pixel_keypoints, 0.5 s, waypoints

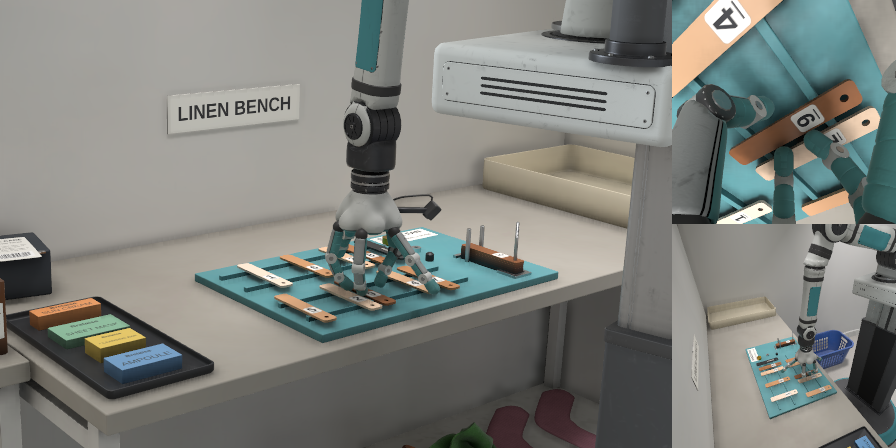R 48 91 1759, -3 96 27, -78 15 -61, 37, tips 0 -27 146, 112 -37 130, 15 21 145, -16 22 147, -112 -37 129. Camera 596, 3 -96 -27

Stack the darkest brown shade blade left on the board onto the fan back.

R536476504548581504518591503t500500500i500500500m501501502r500500500l500500500
